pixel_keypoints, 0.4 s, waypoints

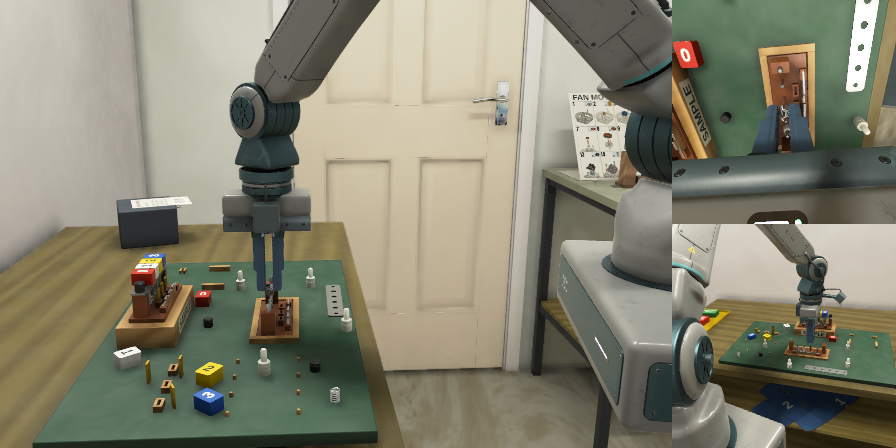R -89 75 860, 0 97 25, 100 -1 5, 10. Base. Camera 354, 0 -97 -25

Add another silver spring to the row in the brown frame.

R431461502424592502442592502 B500500500
